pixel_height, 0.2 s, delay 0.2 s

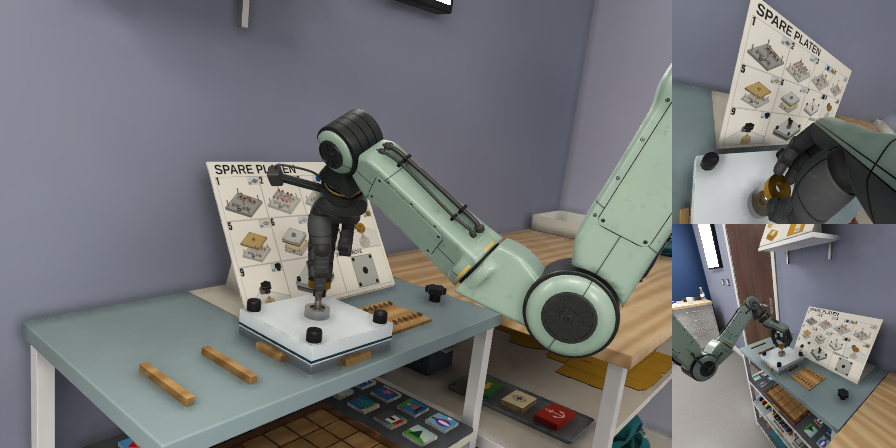R -1 262 900, -1 100 4, -2 -4 100, 28, tips 19 30 148, 30 78 150, 8 77 149, -13 51 67. Base. Camera 377, 2 19 98, 100 -9 0

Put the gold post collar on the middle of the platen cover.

R319281102500500500485t502519495i499490497m499492497r500499501 B500500500
